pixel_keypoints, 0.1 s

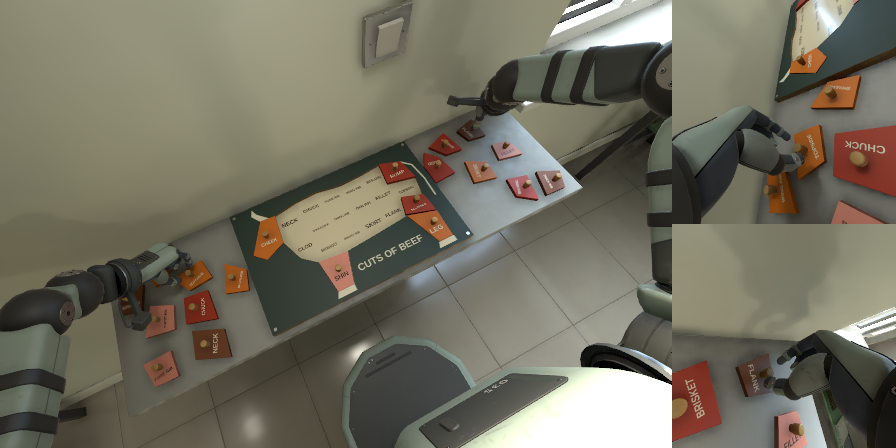R 353 -259 761, 7 41 91, 40 -84 35, 13, tips 13 21 105, 13 58 106, 6 37 62, -9 34 55. L -320 99 636, 6 42 91, -41 84 -36, 14, tips 13 -21 105, 12 -58 105, 6 -37 62, -8 -34 55. Base. Camera 649, -6 -42 -91

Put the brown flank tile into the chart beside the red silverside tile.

R659283500638353499641335502t500499500i500501500m500500500r500500500 L313542511344579511352561507t499501500i500500500m500500500r500500500 B500500500
